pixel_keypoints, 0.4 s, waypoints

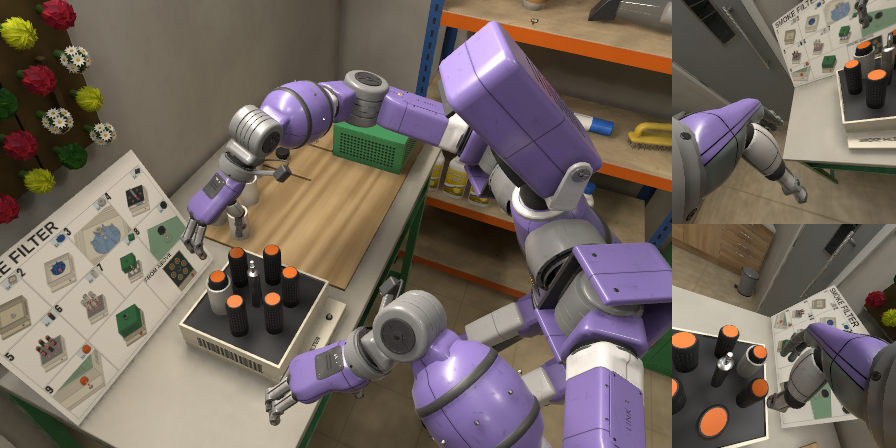R -215 32 918, -4 69 72, -78 42 -46, 65, tips 15 7 124, 24 87 125, 6 87 125, -10 40 62. L -27 247 706, -4 69 72, 99 -6 11, 96, tips 15 12 123, 21 -106 124, 4 -106 125, -13 -107 122. Base. Camera 882, 4 -70 -72

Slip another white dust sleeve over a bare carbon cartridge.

R389378620415435609377461611t500499500i500500501m500501500r500500503 L481692501 B500500500
